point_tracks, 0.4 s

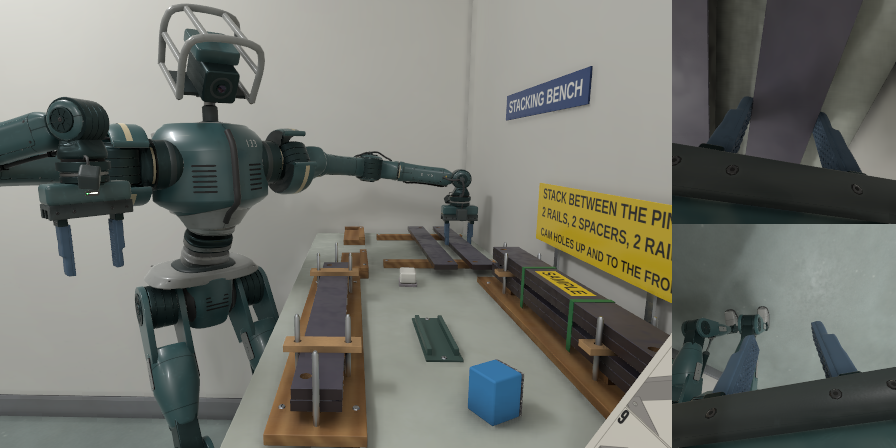R -363 58 661, 2 99 17, -69 13 -71, 56. L 406 58 1463, 0 99 17, 100 1 -5, 62. Base. Camera 335, -1 -99 -16
0: (84.7, 182.0, 0.640)
1: (119.7, 257.1, 0.688)
2: (65.2, 267.0, 0.634)
10: (458.5, 204.7, 1.442)
11: (469.3, 240.5, 1.461)
12: (444.5, 240.3, 1.465)
base: (0.000, 0.000, 0.000)

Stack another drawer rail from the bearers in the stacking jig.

0: (84.7, 182.0, 0.640)
1: (119.8, 257.1, 0.688)
2: (65.2, 266.9, 0.634)
10: (459.4, 181.5, 1.427)
11: (468.8, 218.0, 1.446)
12: (446.7, 217.9, 1.449)
